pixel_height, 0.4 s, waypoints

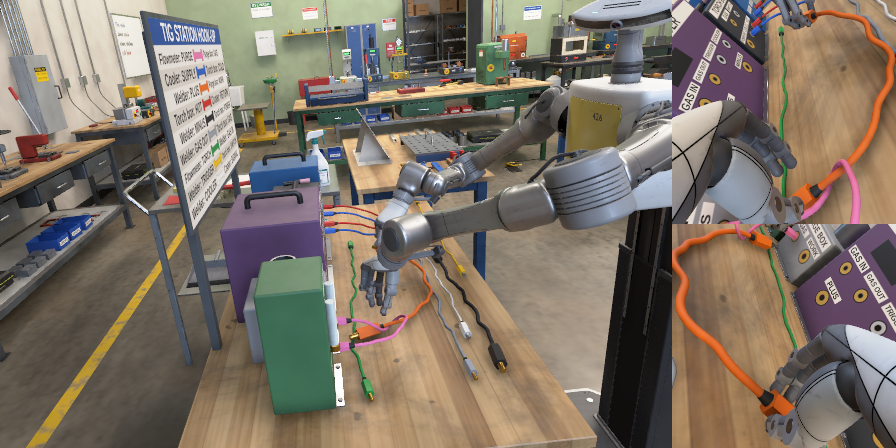R 105 598 1315, -15 98 14, -67 0 -74, 20, tips 16 32 133, 26 68 135, 7 69 135, -11 47 60. L 48 573 953, -15 99 -8, 36 -2 -93, 29, tips 15 -27 134, 26 -72 136, 7 -73 135, -11 -44 72. Base. Camera 650, -3 36 93, 100 9 0

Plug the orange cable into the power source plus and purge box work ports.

R388247052500500500485t497526490i497487496m498489496r500500500 L402301089507491488494t500494499i499502499m500504499r500500499 B500500500
